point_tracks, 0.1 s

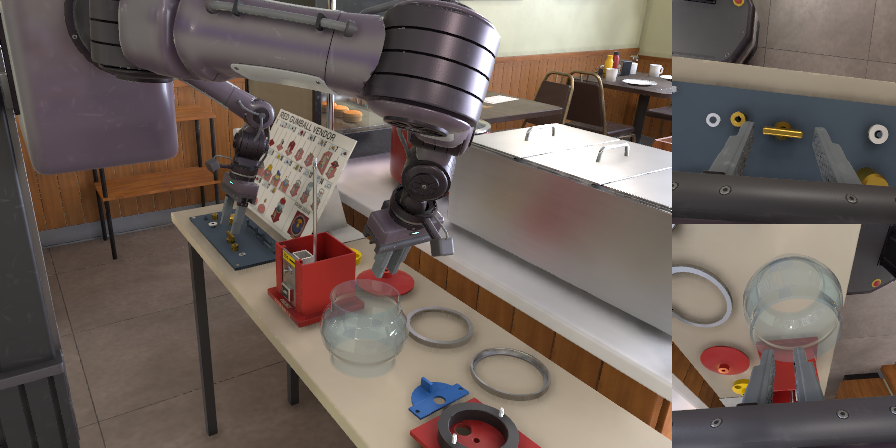R 81 70 933, -22 69 69, -86 19 -47, 18. L -263 1 1432, -27 94 22, -53 -33 78, 57. Base. Camera 618, 1 -92 -39
0: (407.8, 214.3, 0.850)
1: (394.2, 263.6, 0.942)
2: (375.1, 268.7, 0.924)
10: (240.6, 177.6, 1.407)
11: (223.6, 218.5, 1.463)
12: (235.5, 228.8, 1.402)
base: (0.000, 0.000, 0.000)

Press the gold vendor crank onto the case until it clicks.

0: (407.9, 214.4, 0.850)
1: (394.3, 263.6, 0.942)
2: (375.2, 268.8, 0.924)
10: (241.5, 184.0, 1.411)
11: (224.7, 224.3, 1.469)
12: (235.4, 235.0, 1.408)
